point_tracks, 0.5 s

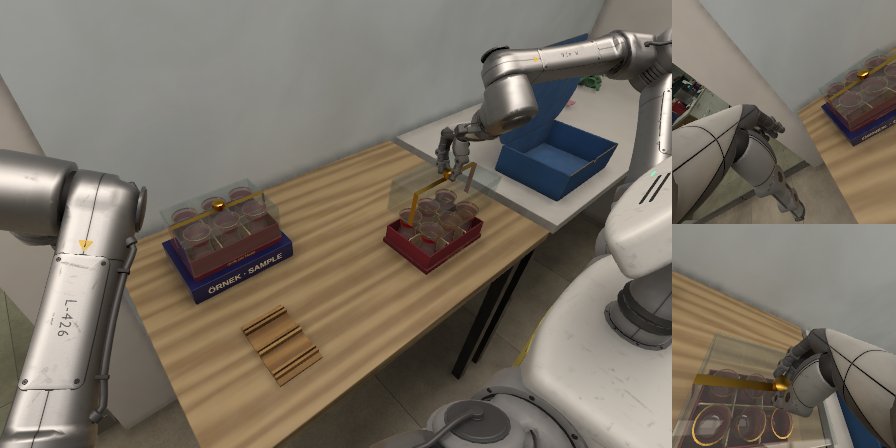R 263 -126 881, -3 76 65, -26 -64 72, 20, tips 15 29 134, 26 63 136, 7 67 135, -11 47 60. L -364 63 564, -2 76 65, 66 50 -56, 104, tips 9 10 133, 25 -112 135, 6 -113 135, -11 -113 131. Base. Camera 700, 2 -75 -66
0: (459.6, 121.8, 0.803)
1: (451.2, 174.0, 0.867)
2: (443.1, 165.0, 0.895)
3: (0.015, 0.029, 0.134)
4: (0.026, 0.063, 0.136)
5: (0.007, 0.067, 0.135)
6: (-0.011, 0.047, 0.060)
10: (55.6, 201.6, 0.486)
11: (106.1, 289.7, 0.530)
12: (81.7, 243.0, 0.599)
13: (0.009, 0.010, 0.133)
14: (0.025, -0.112, 0.135)
15: (0.006, -0.113, 0.135)
16: (-0.011, -0.113, 0.131)
base: (0.000, 0.000, 0.000)

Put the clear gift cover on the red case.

0: (455.9, 133.9, 0.823)
1: (446.9, 182.5, 0.891)
2: (442.1, 176.9, 0.910)
3: (0.016, 0.049, 0.128)
4: (0.024, 0.054, 0.132)
5: (0.006, 0.056, 0.131)
6: (-0.011, 0.046, 0.060)
10: (55.6, 201.6, 0.486)
11: (106.0, 289.7, 0.530)
12: (81.6, 243.0, 0.599)
base: (0.000, 0.000, 0.001)
